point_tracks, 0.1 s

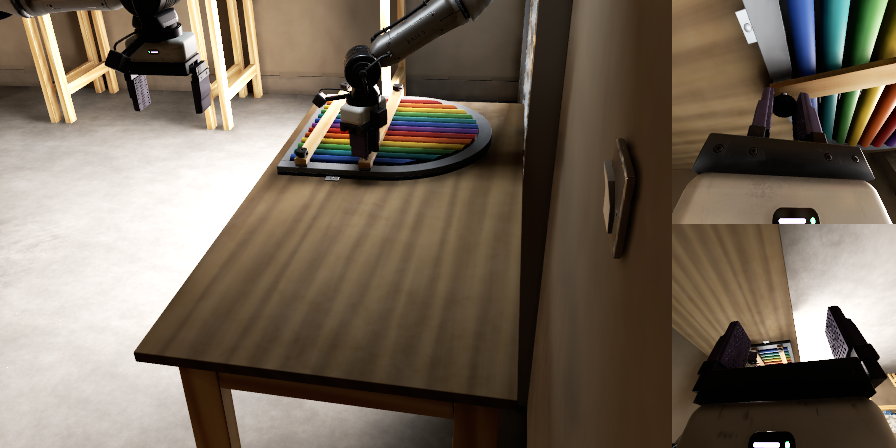R -258 -193 1094, 6 86 50, -97 -7 23, 94. L 61 -159 1456, 5 86 51, 61 -43 66, 26. Base. Camera 669, -6 -86 -50
0: (156.6, 23.4, 1.033)
1: (204.3, 101.4, 1.081)
2: (138.0, 99.0, 1.107)
10: (362.1, 92.2, 1.396)
11: (370.5, 143.1, 1.472)
12: (357.6, 151.0, 1.441)
base: (0.000, 0.000, 0.000)

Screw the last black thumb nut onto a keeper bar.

0: (156.6, 23.2, 1.033)
1: (204.3, 101.2, 1.081)
2: (138.0, 98.9, 1.107)
10: (362.1, 93.7, 1.398)
11: (366.9, 146.6, 1.465)
12: (361.2, 150.1, 1.452)
